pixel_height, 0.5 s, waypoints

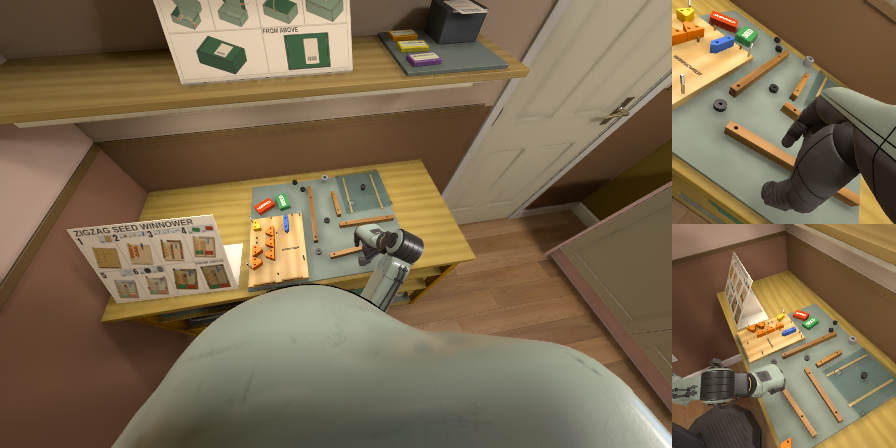R 89 719 353, -11 99 -7, -29 3 96, 34, tips 20 20 149, 20 93 150, 8 52 89, -13 48 79. Base. Head -20 57. Camera 830, 0 84 55, 100 0 0

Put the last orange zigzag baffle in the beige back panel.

R398252094503555503501t500500500i500500500m500500500r500500500 B500500500
